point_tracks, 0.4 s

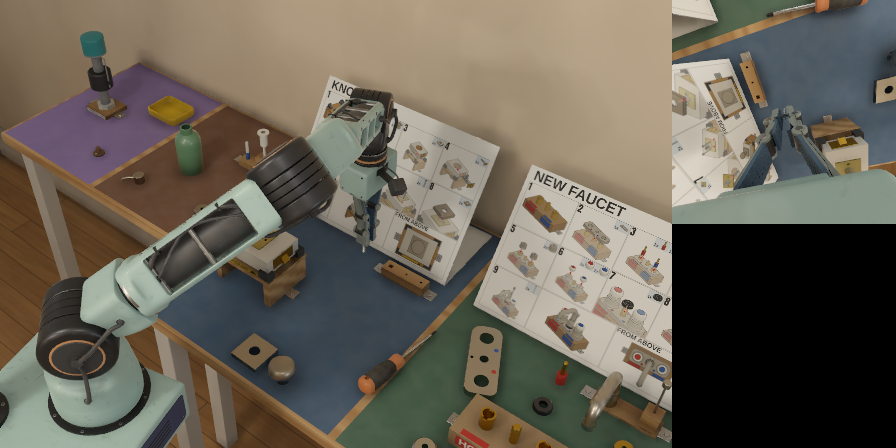R 58 17 1507, 0 74 67, -63 52 -58, 8. Base. Camera 1963, 1 -75 -66
0: (367.1, 182.9, 1.427)
1: (369.8, 228.1, 1.515)
2: (361.0, 235.8, 1.499)
base: (0.000, 0.000, 0.000)

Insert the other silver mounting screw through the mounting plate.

0: (306.5, 168.4, 1.420)
1: (310.7, 215.8, 1.506)
2: (303.8, 221.2, 1.494)
